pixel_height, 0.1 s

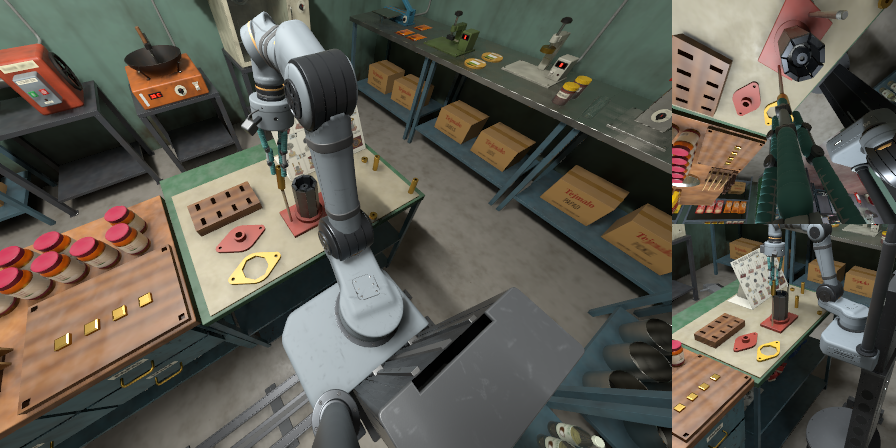R -167 464 503, -9 98 -16, 95 13 29, 22. Base. Camera 747, 0 83 55, 100 0 0

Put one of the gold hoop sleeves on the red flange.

R278170281506500497493 B500500500
